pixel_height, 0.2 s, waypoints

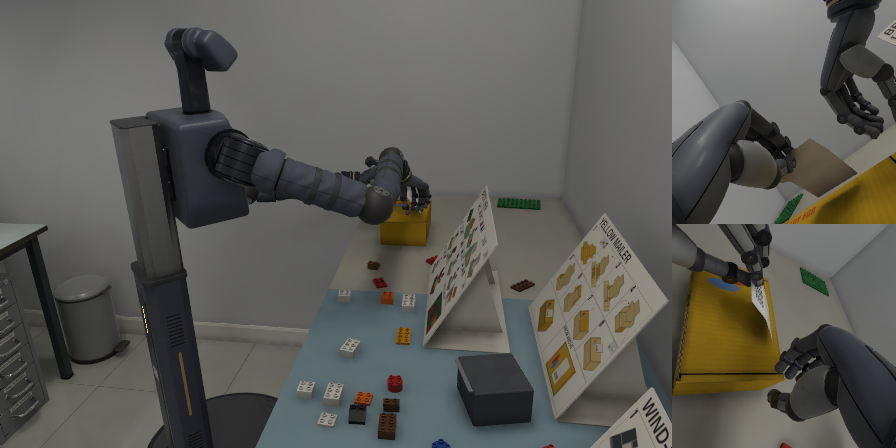R 211 590 1656, 4 100 4, 69 -6 72, 21, tips 15 29 125, 21 65 125, 4 65 125, -12 66 122, -28 67 109. L 186 549 1777, 87 49 -10, -46 87 19, 0, tips 15 -42 123, 20 -53 125, 3 -53 125, -12 -48 121, -27 -49 110. Base. Camera 726, -2 36 93, 100 5 0

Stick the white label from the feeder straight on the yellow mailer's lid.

R410208136501500499501t500500500i500500501m500500499r500501500l500501500 L398189163500500500500t500490496i500509496m501504499r499500500l500500500 B500500501
